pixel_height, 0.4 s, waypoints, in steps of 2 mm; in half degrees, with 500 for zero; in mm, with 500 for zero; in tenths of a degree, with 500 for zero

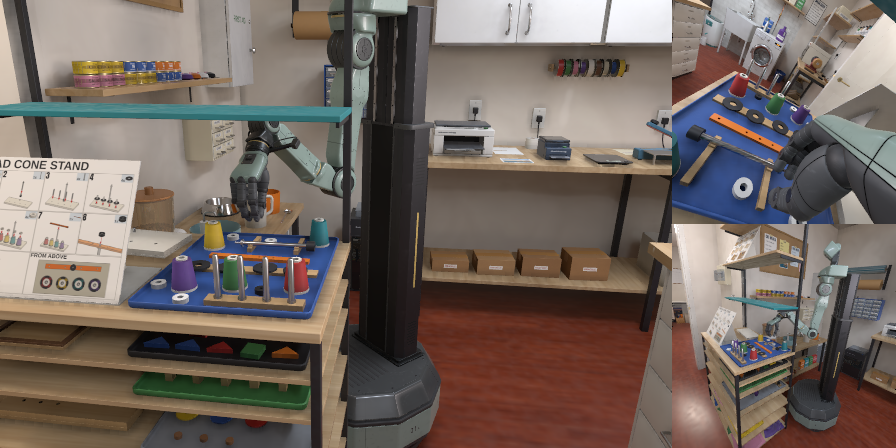R -208 382 1279, 5 99 -11, -32 -9 -94, 22, tips 19 36 149, 30 77 150, 8 77 150, -13 48 80. Base. Camera 1327, 0 31 95, 100 0 0

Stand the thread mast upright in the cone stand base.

R268221471493480497499t500501499i500500500m500500500r500500500 B500500500
